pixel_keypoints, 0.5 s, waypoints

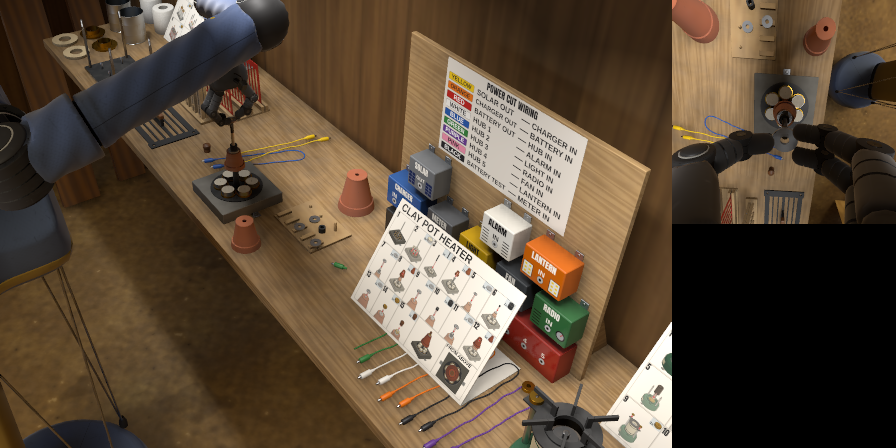R -292 -293 2211, -1 78 63, -82 35 -45, 20, tips 0 -23 159, 15 19 160, -15 21 160. Base. Camera 1439, 1 -78 -63

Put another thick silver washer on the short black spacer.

R392292503400347502392350505t500502499i500498499m500497499 B500500500
